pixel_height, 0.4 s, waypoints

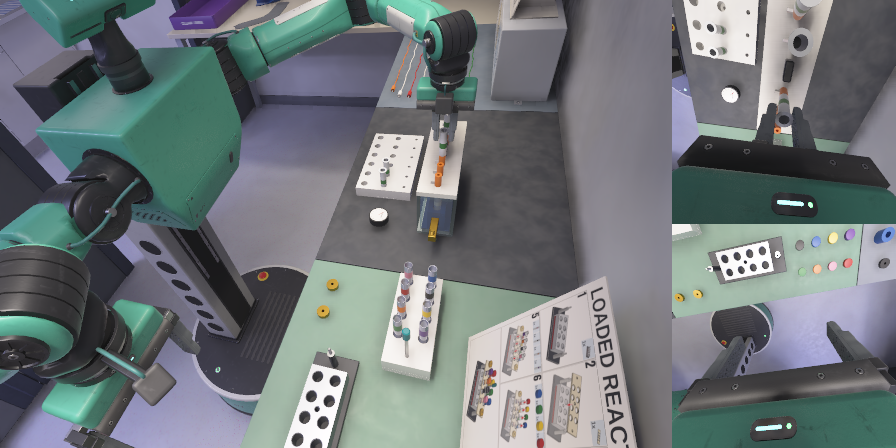R -268 427 148, 0 100 0, -28 0 -96, 110. L 159 516 699, 1 100 0, 96 -1 -29, 21. Base. Camera 748, -11 74 67, 99 15 0

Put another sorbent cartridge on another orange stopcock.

R161394321 L443133231501500501515 B500500500
